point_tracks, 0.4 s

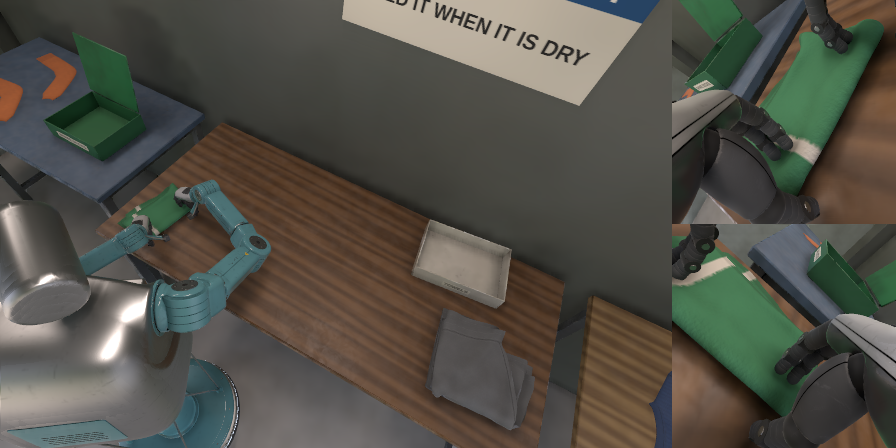R -556 -59 1373, -20 50 84, -81 -57 14, 51, tips 15 14 124, 22 79 125, 4 80 125. L -659 41 1291, -15 46 87, 39 84 -38, 51, tips 15 -14 125, 21 -80 125, 4 -80 125. Base. Camera 1166, 10 -57 -81
0: (182.6, 189.0, 1.272)
1: (194.4, 212.7, 1.368)
2: (180.3, 202.1, 1.378)
3: (0.015, 0.014, 0.124)
4: (0.022, 0.079, 0.125)
5: (0.004, 0.080, 0.125)
10: (138.1, 218.6, 1.186)
11: (150.9, 243.2, 1.278)
12: (147.0, 226.1, 1.305)
13: (0.015, -0.014, 0.125)
14: (0.021, -0.080, 0.125)
15: (0.004, -0.080, 0.125)
base: (0.000, 0.000, 0.000)

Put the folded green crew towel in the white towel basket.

0: (182.9, 190.5, 1.280)
1: (193.8, 213.4, 1.377)
2: (181.3, 203.9, 1.385)
3: (0.015, 0.018, 0.124)
4: (0.021, 0.077, 0.125)
5: (0.004, 0.078, 0.125)
10: (139.0, 219.9, 1.195)
11: (151.4, 243.2, 1.288)
12: (148.0, 228.3, 1.311)
13: (0.015, -0.018, 0.124)
14: (0.021, -0.077, 0.125)
15: (0.004, -0.078, 0.125)
